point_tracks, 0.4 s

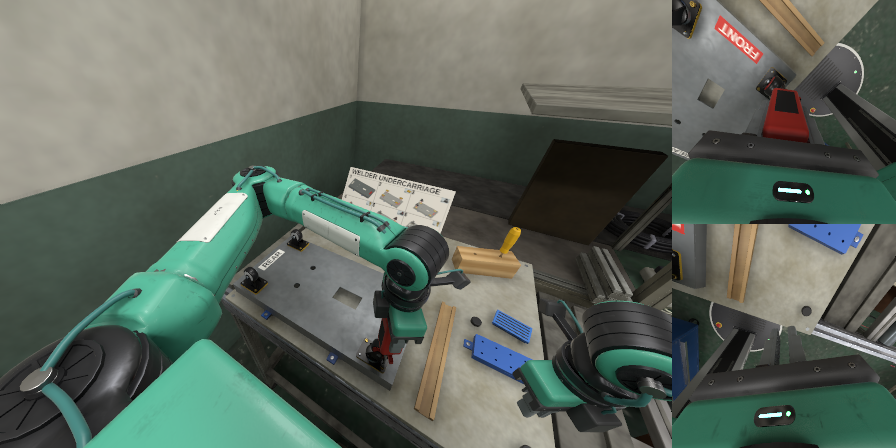R 322 299 364, 0 80 60, 100 0 -1, 13. L 111 213 437, 0 80 60, -2 59 -80, 42. Base. Camera 643, 0 -80 -60
0: (580.7, 377.6, 0.293)
1: (522.6, 406.5, 0.364)
2: (542.9, 406.6, 0.364)
10: (402.7, 294.5, 0.365)
11: (395.0, 349.0, 0.412)
12: (388.9, 317.3, 0.462)
base: (0.000, 0.000, 0.000)

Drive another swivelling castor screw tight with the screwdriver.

0: (580.7, 377.4, 0.293)
1: (522.5, 406.3, 0.364)
2: (542.8, 406.5, 0.364)
10: (401.7, 297.1, 0.370)
11: (393.4, 347.7, 0.421)
12: (388.6, 321.4, 0.462)
